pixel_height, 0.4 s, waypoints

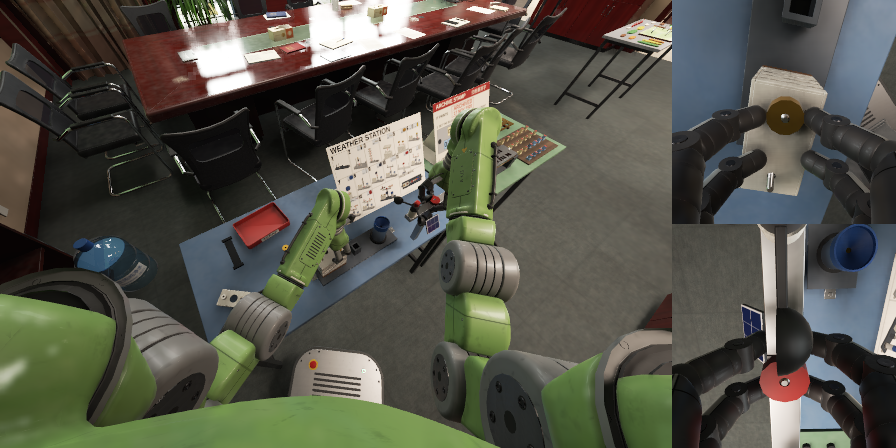R 298 534 442, 0 100 0, -55 0 84, 16, tips 19 -15 146, 18 17 145, -18 16 145, -18 -16 145. L -8 691 355, 1 100 -1, 68 -1 -73, 26, tips 18 21 147, 18 -21 147, -18 -21 147, -18 21 147. Base. Camera 808, 0 83 56, 100 0 0

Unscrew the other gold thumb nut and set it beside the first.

R432202274500500500485t500537477i500447452m500447453r501551458 L332250116500523500481t500490497i500515496m500514496r500486496 B500500500
